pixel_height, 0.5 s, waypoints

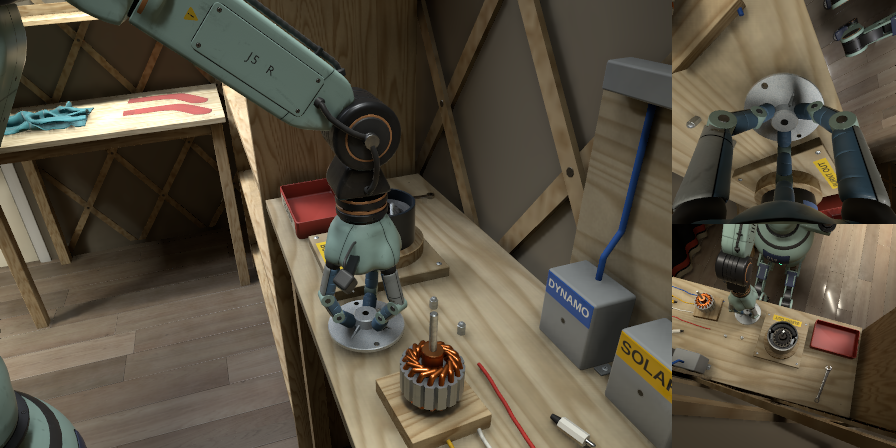R 12 416 512, 0 100 1, -71 -1 70, 26, tips 0 -20 146, 18 11 146, -18 11 146. Base. Camera 442, -3 48 88, 100 6 0

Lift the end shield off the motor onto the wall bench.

R365316021500501499486t500501500i498498499m502499499
